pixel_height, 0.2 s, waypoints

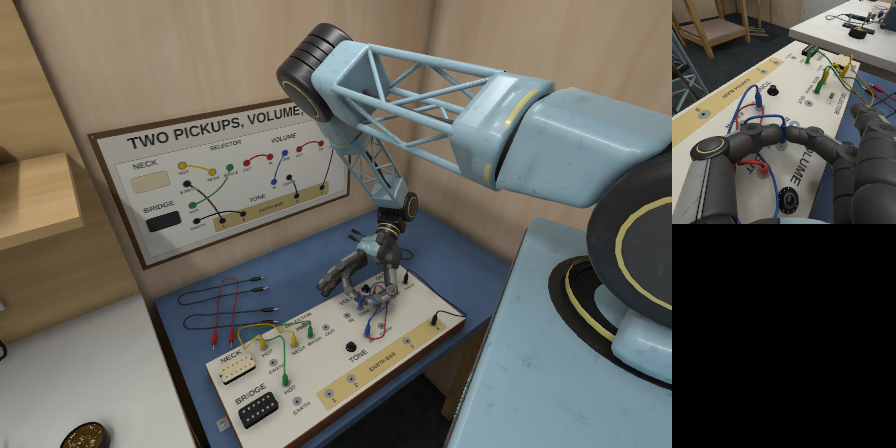R 70 652 585, -39 49 -78, -91 -5 42, 1, tips 0 -14 159, 30 95 176, 0 11 162, -30 95 176. Base. Camera 724, 1 59 81, 100 -2 0

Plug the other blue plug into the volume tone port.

R360300068507500497499t500519487i500499500m500470477r500500500 B500500500
